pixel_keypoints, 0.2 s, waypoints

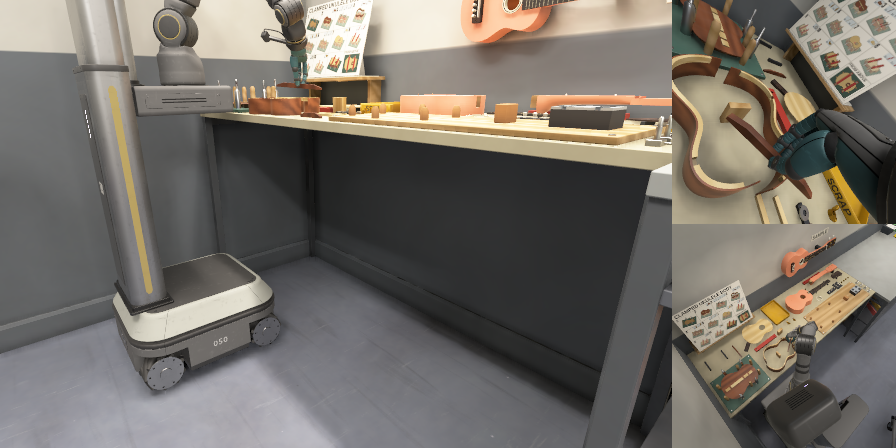R -117 -441 1231, -4 92 39, 28 -37 89, 4, tips 13 31 104, 18 48 105, 3 48 105. Base. Camera 877, -1 -95 -32

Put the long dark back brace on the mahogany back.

R453223545451284547451283541t501508498i500495498m500498499 B500500500
